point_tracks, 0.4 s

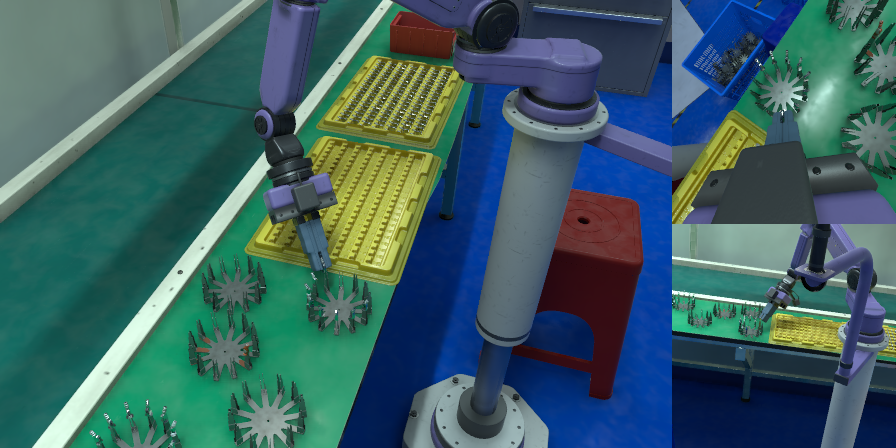R -24 56 929, 31 95 2, -91 30 -28, 4. Camera 673, 0 -78 -62
0: (294.1, 183.5, 0.926)
1: (326.2, 257.9, 0.933)
2: (311.7, 262.9, 0.926)

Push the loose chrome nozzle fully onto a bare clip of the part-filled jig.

0: (286.6, 184.7, 0.925)
1: (324.8, 256.3, 0.928)
2: (312.3, 261.8, 0.924)
